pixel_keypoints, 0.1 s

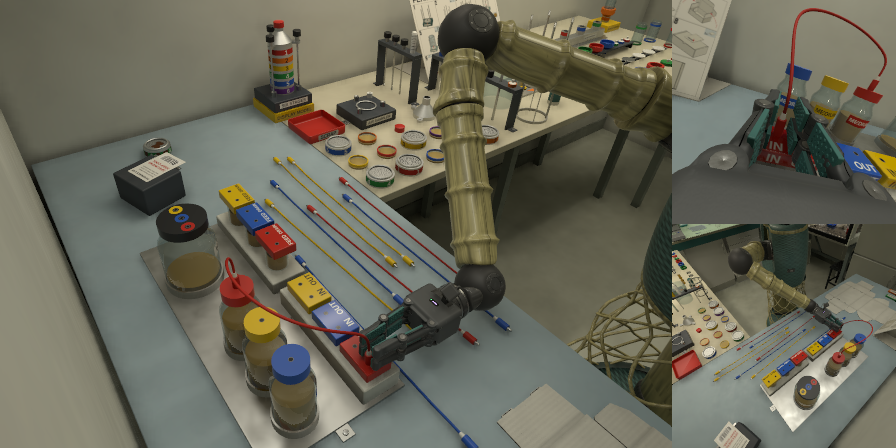R 62 191 782, -82 36 -44, -57 -53 63, 20. Camera 737, 1 -78 -63

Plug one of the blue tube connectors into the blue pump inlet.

R596632505550698503531667508
